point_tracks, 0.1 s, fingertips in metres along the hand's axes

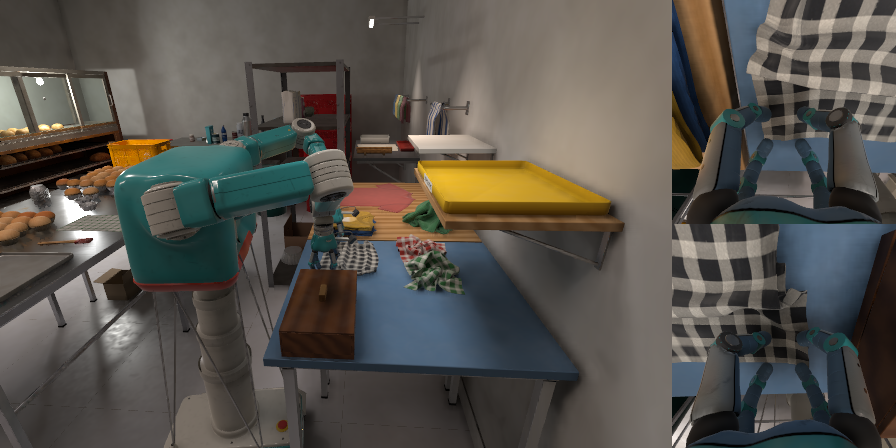R -36 143 1084, 1 93 37, -78 24 -58, 42, tips 0 -28 123, 27 0 123, 0 28 123, -28 0 123. L -14 57 1294, 1 93 38, 67 27 -69, 42, tips 0 28 123, 28 0 123, 0 -27 123, -28 0 123. Base. Camera 567, -2 -93 -38
0: (322.6, 233.2, 1.040)
1: (331.3, 265.0, 1.102)
2: (315.7, 271.2, 1.066)
3 thumb: (0.000, -0.028, 0.123)
4 index: (0.027, 0.000, 0.123)
5 middle: (0.000, 0.028, 0.123)
6 ring: (-0.028, 0.000, 0.123)
10: (331.0, 208.1, 1.249)
11: (336.9, 240.6, 1.273)
12: (326.0, 235.6, 1.315)
13 thumb: (0.000, 0.028, 0.123)
14 index: (0.028, 0.000, 0.123)
15 middle: (0.000, -0.027, 0.123)
16 ring: (-0.028, 0.000, 0.123)
base: (0.000, 0.000, 0.000)

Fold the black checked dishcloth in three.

0: (323.1, 236.1, 1.045)
1: (331.8, 267.6, 1.107)
2: (316.1, 273.9, 1.071)
6 ring: (-0.029, 0.000, 0.123)
10: (331.3, 210.6, 1.252)
11: (337.2, 242.9, 1.276)
12: (326.2, 237.8, 1.319)
14 index: (0.027, 0.000, 0.123)
